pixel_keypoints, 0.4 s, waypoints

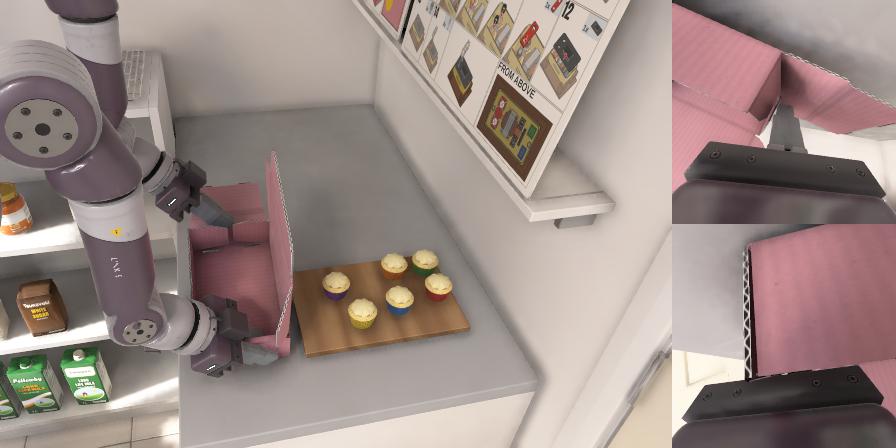R -105 185 804, 60 37 71, -20 -79 58, 13. L -191 -5 926, 62 53 57, -21 -59 78, 0. Base. Camera 683, 4 -78 -63

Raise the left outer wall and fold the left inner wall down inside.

R365662504430698506427675499 L282416512341475509341485509 B500500500
